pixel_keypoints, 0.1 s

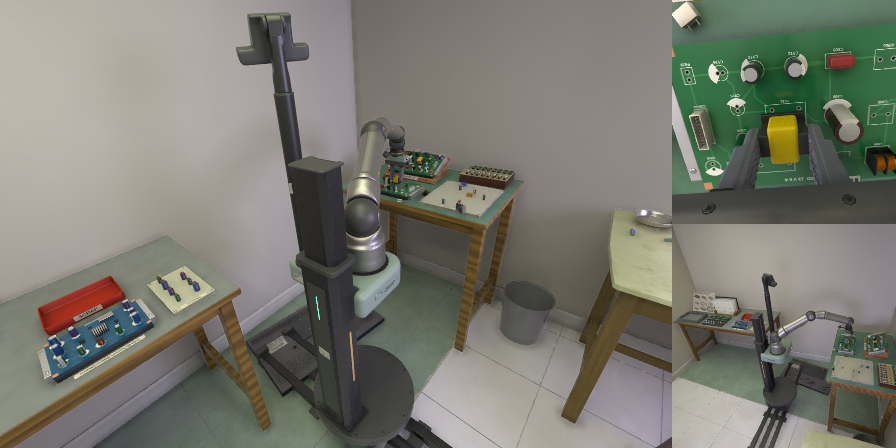R 312 -237 1546, 9 88 47, -74 -26 62, 39. Base. Camera 607, -8 -88 -47

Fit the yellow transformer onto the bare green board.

R560398503560432510557432495 B500500500
